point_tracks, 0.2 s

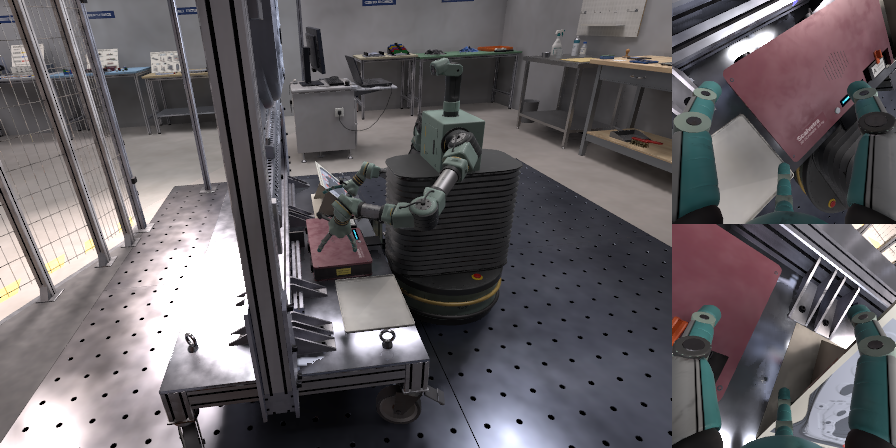R -1 -109 2116, -68 69 26, -11 -44 89, 142, tips 0 -82 147, 71 41 147, -72 42 146. L 3 66 1645, -12 54 83, -8 -84 54, 142, tips 0 82 146, 71 -41 147, -71 -41 147. Base. Camera 1306, -4 -89 -44
0: (350.8, 185.7, 2.085)
1: (336.6, 208.5, 2.044)
2: (333.3, 196.2, 2.189)
3: (0.000, -0.082, 0.147)
4: (0.071, 0.041, 0.147)
5: (-0.072, 0.042, 0.146)
10: (339.5, 223.3, 1.545)
11: (334.1, 222.6, 1.688)
12: (337.3, 257.1, 1.601)
13: (0.000, 0.082, 0.146)
14: (0.071, -0.041, 0.147)
15: (-0.071, -0.041, 0.147)
base: (0.000, 0.000, 0.000)

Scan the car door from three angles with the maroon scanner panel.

0: (349.6, 183.1, 2.119)
1: (335.7, 205.4, 2.077)
2: (332.4, 193.5, 2.222)
3: (0.000, -0.082, 0.146)
4: (0.071, 0.041, 0.146)
5: (-0.071, 0.041, 0.146)
10: (339.5, 223.3, 1.545)
11: (334.1, 222.6, 1.688)
12: (337.2, 257.1, 1.601)
13: (0.000, 0.083, 0.147)
